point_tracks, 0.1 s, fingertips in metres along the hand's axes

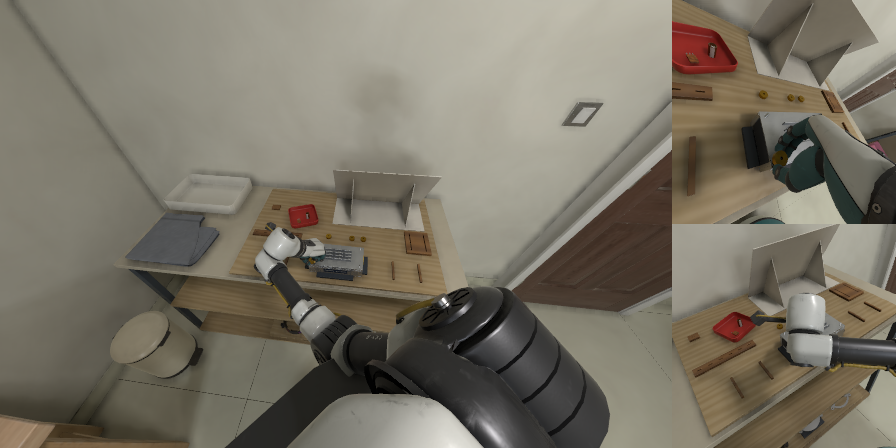R -89 132 824, -1 70 71, 75 -47 47, 16, tips 14 31 124, 25 62 125, 6 61 124, -10 43 56, -22 41 51. Base. Head -39 45. Camera 760, 0 -70 -71
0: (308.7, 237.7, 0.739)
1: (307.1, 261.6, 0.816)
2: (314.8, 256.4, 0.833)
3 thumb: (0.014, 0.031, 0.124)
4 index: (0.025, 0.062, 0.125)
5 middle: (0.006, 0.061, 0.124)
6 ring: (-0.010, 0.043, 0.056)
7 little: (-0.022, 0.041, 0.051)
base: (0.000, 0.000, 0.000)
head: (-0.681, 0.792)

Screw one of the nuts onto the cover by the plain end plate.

0: (308.2, 237.3, 0.739)
1: (308.0, 259.3, 0.823)
2: (313.6, 258.1, 0.826)
3 thumb: (0.020, 0.056, 0.115)
4 index: (0.022, 0.047, 0.121)
5 middle: (0.005, 0.052, 0.120)
7 little: (-0.021, 0.041, 0.051)
